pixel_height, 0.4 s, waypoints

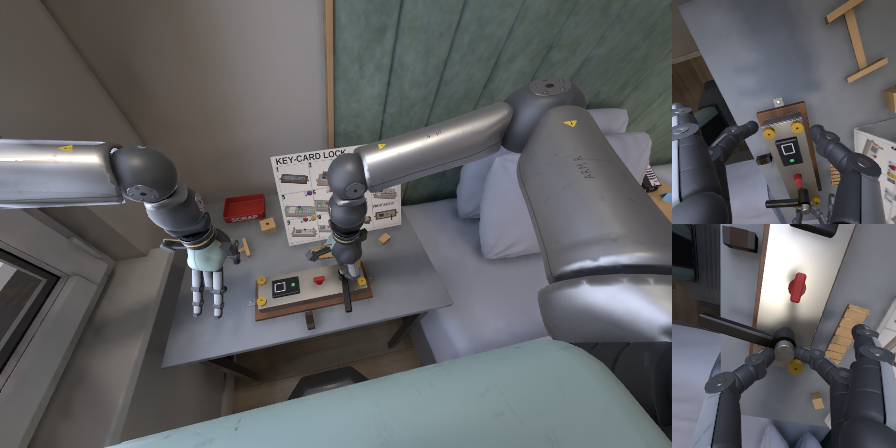R 23 548 300, 0 100 -1, -49 1 87, 20, tips 0 -19 145, 23 82 144, 0 18 146, -23 87 142. L -262 501 259, 0 100 0, 13 0 99, 59, tips 0 39 145, 23 -100 131, 0 -38 147, -23 -99 132. Base. Camera 655, 0 77 64, 100 0 0

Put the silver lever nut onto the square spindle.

R343267107500500500511t500494500i500501499m500506500r500501500 L228272154500500500501t500500500i500497497r500497497 B500500500
